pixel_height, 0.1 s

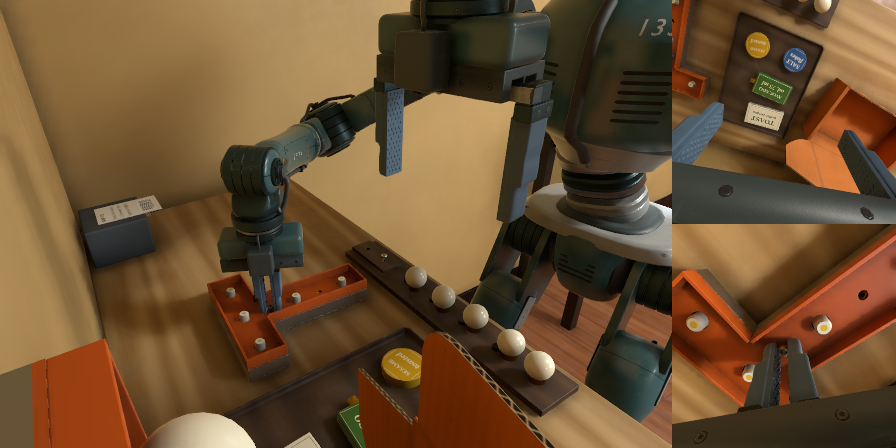R -114 414 529, 0 100 0, 100 0 8, 9. L 81 144 336, 0 100 0, 63 0 -78, 110. Base. Camera 452, -2 48 88, 100 4 0

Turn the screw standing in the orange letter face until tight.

R269302038500500500515 L443178307 B500500500
